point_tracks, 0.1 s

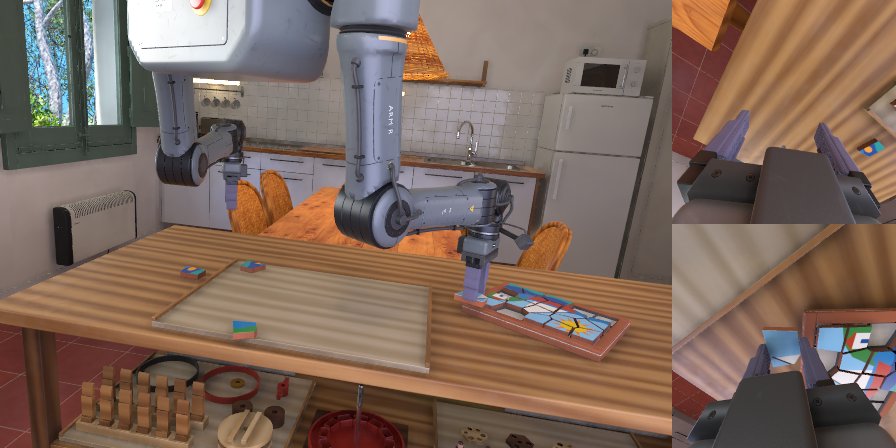R 295 144 1010, -8 97 23, 56 -15 82, 44. L -318 -67 1430, -7 97 23, 26 24 -94, 94. Base. Camera 423, 7 -97 -23
0: (481.7, 236.1, 0.982)
1: (468.4, 294.4, 0.984)
2: (478.0, 286.5, 1.036)
10: (230.4, 161.0, 1.402)
11: (230.7, 204.7, 1.376)
12: (228.7, 197.2, 1.483)
base: (0.000, 0.000, 0.000)

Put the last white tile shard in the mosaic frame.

0: (504.3, 238.1, 0.991)
1: (490.5, 295.4, 0.995)
2: (500.5, 288.4, 1.042)
10: (230.3, 161.0, 1.402)
11: (230.6, 204.7, 1.376)
12: (228.6, 197.3, 1.483)
